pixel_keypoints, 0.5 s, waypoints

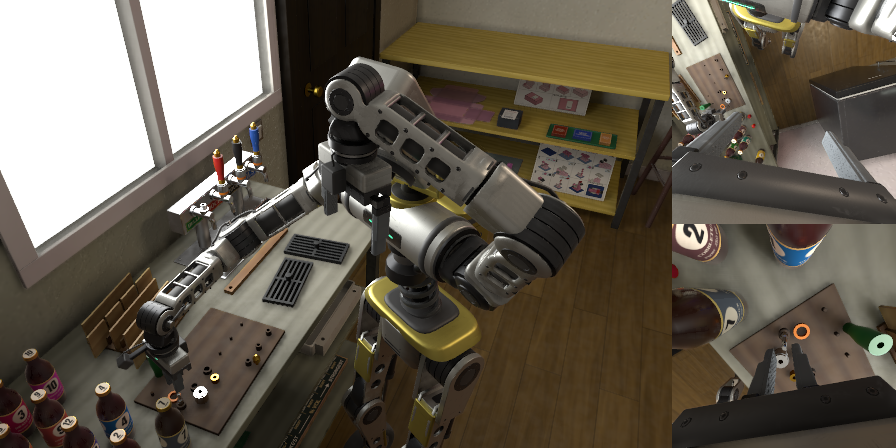R -369 363 1241, 1 81 59, -74 -39 55, 22. L 26 2 809, 1 81 59, 57 48 -67, 110. Base. Camera 1124, -1 -81 -59

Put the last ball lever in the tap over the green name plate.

R331700520345758519336743518 B500500500
